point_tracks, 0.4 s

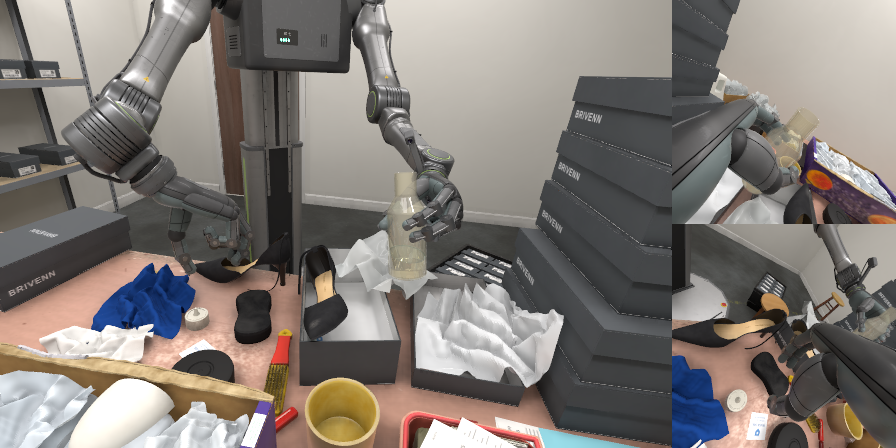R -214 63 594, -1 94 35, 82 -19 55, 56, tips 18 19 148, 28 92 149, 8 93 149, -12 48 78, -25 47 71. L 101 2 545, -74 54 -40, -54 -13 83, 44, tips 18 -26 148, 28 -85 149, 7 -91 149, -12 -51 66, -26 -50 60. Camera 449, 4 -91 -41
0: (203.3, 192.2, 0.552)
1: (188.8, 264.7, 0.573)
2: (233.1, 253.7, 0.614)
3: (0.018, 0.019, 0.148)
4: (0.028, 0.092, 0.149)
5: (0.008, 0.093, 0.149)
6: (-0.012, 0.048, 0.078)
7: (-0.025, 0.047, 0.071)
10: (444.3, 186.6, 0.593)
11: (385.2, 221.9, 0.572)
12: (413.2, 227.2, 0.519)
13: (0.018, -0.026, 0.148)
14: (0.028, -0.085, 0.149)
15: (0.007, -0.091, 0.149)
16: (-0.012, -0.051, 0.066)
17: (-0.026, -0.050, 0.060)

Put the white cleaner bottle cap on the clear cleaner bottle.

0: (179.3, 230.6, 0.572)
1: (167.2, 298.3, 0.597)
2: (209.1, 282.2, 0.646)
3: (0.018, 0.018, 0.148)
7: (-0.026, 0.047, 0.070)
10: (442.1, 186.2, 0.595)
11: (388.0, 224.2, 0.565)
12: (409.2, 225.7, 0.524)
13: (0.021, -0.066, 0.134)
14: (0.025, -0.064, 0.143)
15: (0.007, -0.070, 0.142)
16: (-0.013, -0.051, 0.066)
